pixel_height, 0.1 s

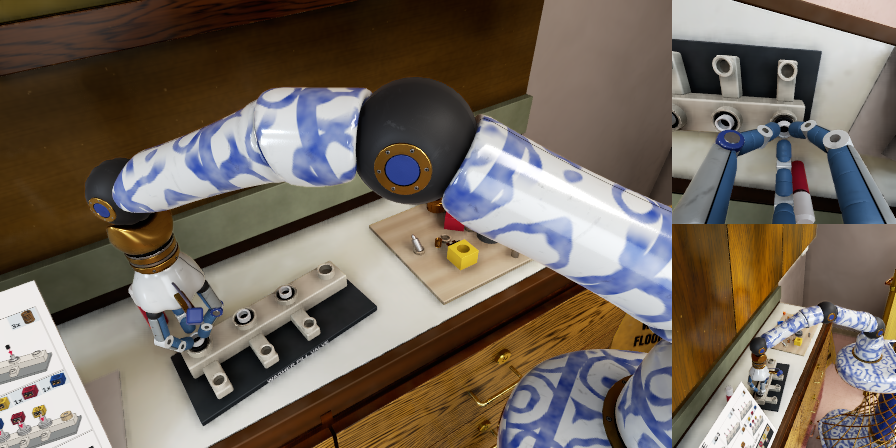R -260 483 381, -1 100 0, -98 -1 -17, 13, tips 0 -14 147, 13 7 147, -13 8 147. Base. Camera 562, -6 62 78, 100 9 0

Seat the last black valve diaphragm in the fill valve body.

R192331079500500500487t500509496i489494494m511494494 B500500500
